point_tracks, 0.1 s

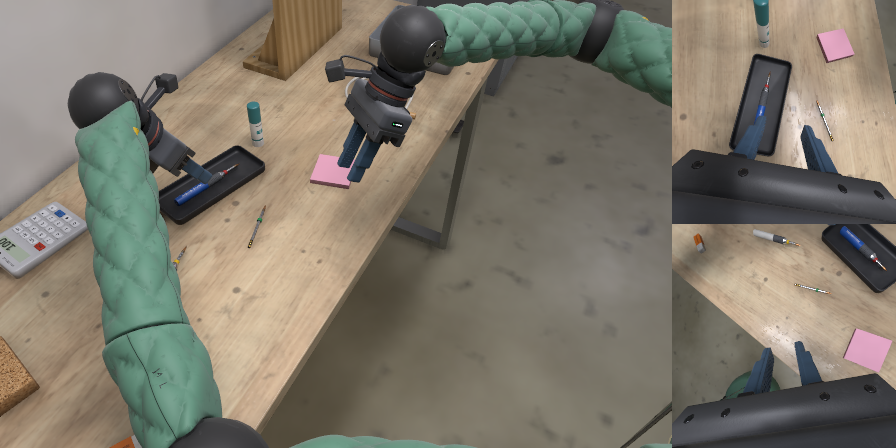R 23 -88 862, -39 78 49, -36 -62 70, 30. L -240 -94 937, 35 31 88, 73 51 -46, 50. Camera 735, 0 -68 -74
0: (383.5, 96.4, 0.804)
1: (356.3, 174.9, 0.845)
2: (343.9, 157.2, 0.880)
10: (145.4, 134.6, 0.831)
11: (204.6, 176.6, 0.921)
12: (179.4, 157.5, 0.953)

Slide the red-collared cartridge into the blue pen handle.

0: (383.2, 96.5, 0.804)
1: (356.1, 175.1, 0.845)
2: (343.6, 157.2, 0.880)
10: (150.4, 129.3, 0.812)
11: (210.7, 172.8, 0.901)
12: (184.9, 153.6, 0.934)
